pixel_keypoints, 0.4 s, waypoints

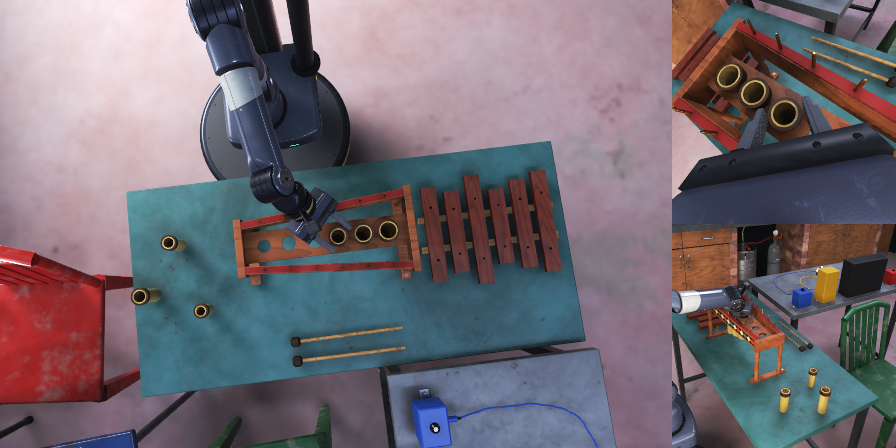R 5 28 1108, 59 49 65, -58 81 -9, 52. Base. Camera 1306, 0 -11 -99

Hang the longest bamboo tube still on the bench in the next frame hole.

R467476484511495485491537485 B500500500
